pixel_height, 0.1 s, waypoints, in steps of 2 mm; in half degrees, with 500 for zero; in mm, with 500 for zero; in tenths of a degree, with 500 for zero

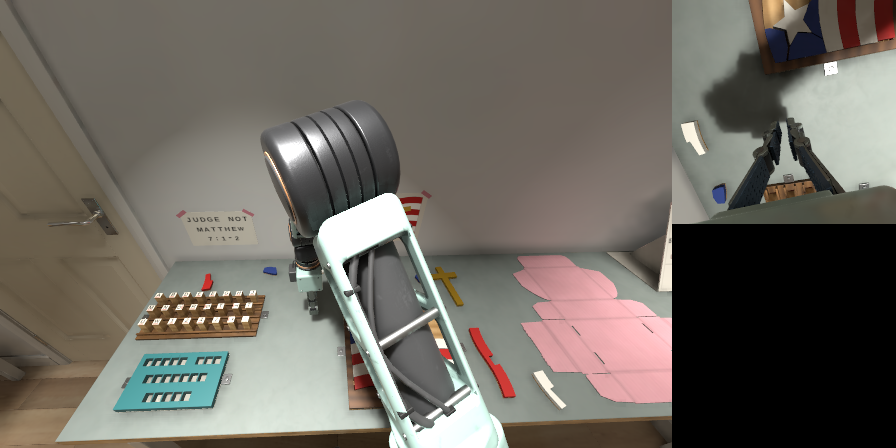R -66 622 432, 1 100 0, 11 0 -99, 12. Base. Camera 1491, 0 60 80, 100 0 0

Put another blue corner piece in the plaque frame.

R312305434499499500500 B503549499
